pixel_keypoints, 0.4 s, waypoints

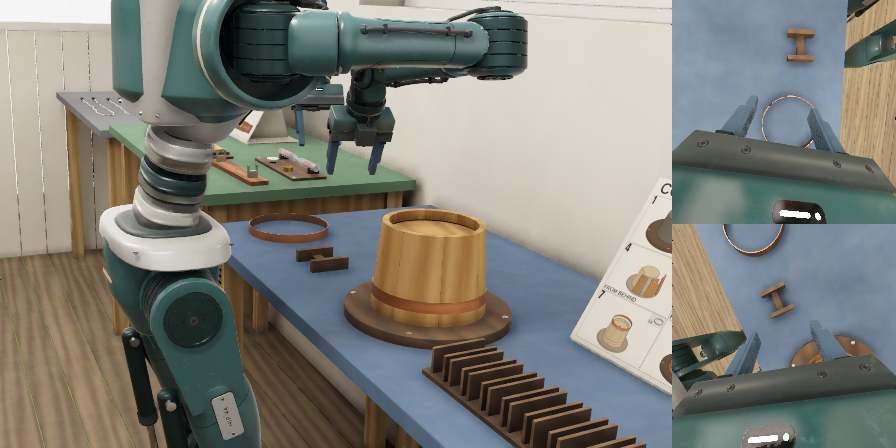R 29 -106 1485, -16 75 64, 97 -1 25, 70. L -35 -183 1742, 7 99 -14, -97 4 -25, 70. Base. Camera 1330, 4 -96 -28

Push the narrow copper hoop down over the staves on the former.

R495320566464396564507397563 L457286550440362551478361550 B500502500
